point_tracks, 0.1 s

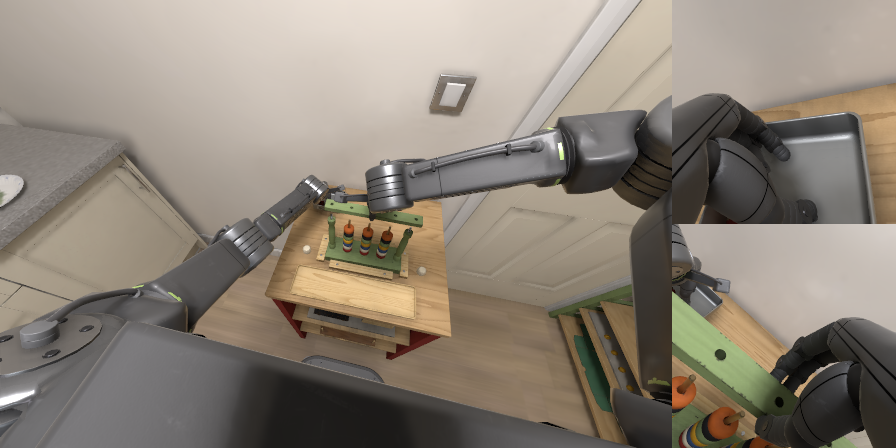R 91 -31 549, 0 58 81, 22 -79 57, 23, tips 12 21 105, 20 57 105, 6 57 105, -8 36 47, -18 35 43. L -23 -97 871, 30 50 81, 23 79 -57, 23, tips 12 -15 105, 12 -63 105, 5 -36 62, -8 -34 55, -18 -33 49. Base. Head 12 54. Camera 1468, 0 -58 -81
0: (380.1, 172.9, 0.451)
1: (370.8, 217.1, 0.537)
2: (373.0, 203.6, 0.561)
3: (0.012, 0.021, 0.105)
4: (0.020, 0.057, 0.105)
5: (0.006, 0.057, 0.105)
6: (-0.008, 0.036, 0.047)
7: (-0.018, 0.035, 0.043)
10: (317.7, 177.6, 0.773)
11: (330.2, 202.1, 0.859)
12: (327.8, 194.1, 0.883)
13: (0.012, -0.015, 0.105)
14: (0.012, -0.063, 0.105)
15: (0.005, -0.036, 0.062)
16: (-0.008, -0.034, 0.055)
17: (-0.018, -0.033, 0.049)
base: (0.000, 0.000, 0.000)
head: (0.210, 0.944)

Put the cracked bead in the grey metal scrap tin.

0: (380.1, 172.8, 0.451)
1: (371.2, 214.7, 0.541)
2: (372.6, 205.8, 0.557)
3: (0.014, 0.036, 0.101)
4: (0.019, 0.049, 0.103)
5: (0.006, 0.051, 0.103)
10: (317.5, 174.9, 0.764)
11: (330.1, 199.9, 0.849)
12: (327.8, 191.9, 0.874)
15: (0.005, -0.037, 0.062)
17: (-0.017, -0.033, 0.049)
